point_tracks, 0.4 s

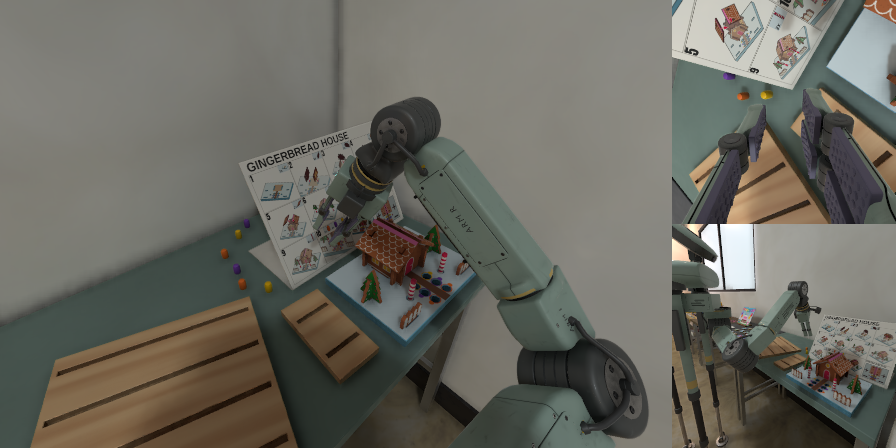R -12 6 576, -41 52 75, 84 53 10, 29. Base. Camera 539, 0 -82 -57
0: (358.6, 187.4, 0.486)
1: (317.5, 219.2, 0.574)
2: (339.5, 232.9, 0.579)
base: (0.000, 0.000, 0.000)

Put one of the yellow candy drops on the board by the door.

0: (300.5, 190.1, 0.482)
1: (273.7, 234.2, 0.563)
2: (299.8, 234.7, 0.580)
